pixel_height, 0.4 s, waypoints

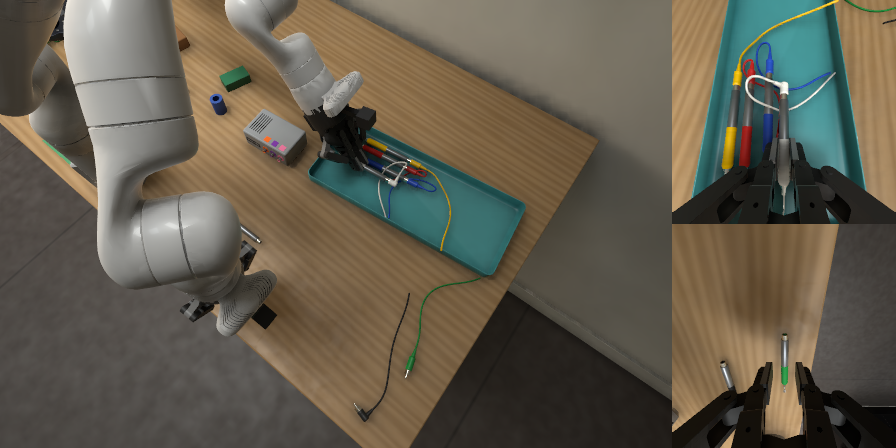R -187 581 149, -16 98 13, -61 0 -79, 26. L 28 620 413, 46 84 -30, -54 0 -84, 11. Camera 654, -2 92 40, 100 2 0

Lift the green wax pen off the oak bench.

R225285073 L356157034500500500515
